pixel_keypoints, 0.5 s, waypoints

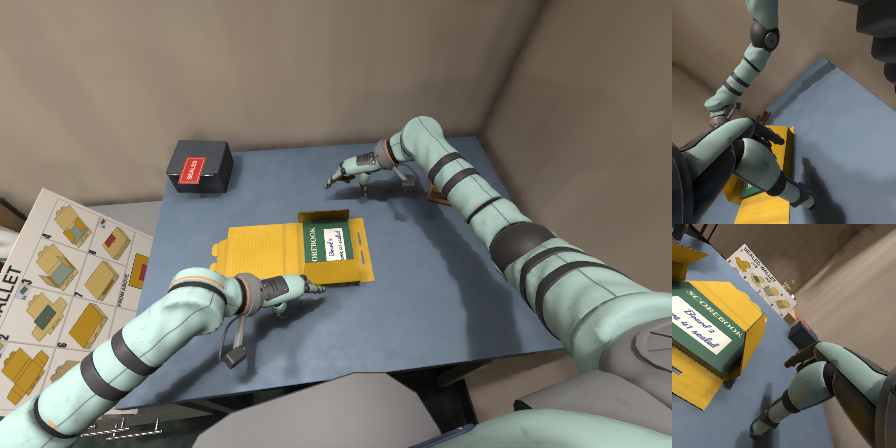R 22 -81 738, -27 53 80, -96 -20 -19, 54, tips 13 -6 104, 13 84 105, 5 37 62. L -62 140 576, 19 45 87, -85 52 -8, 49, tips 13 3 105, 13 -82 106, 5 -37 62. Base. Head -17 50. Camera 1391, 3 -57 -82

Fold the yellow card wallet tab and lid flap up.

R548400498542458498515449501t500504500i500492494m500500500 L411575505424620504455595500t500497496i500503496m500500500 B500500500 E501500
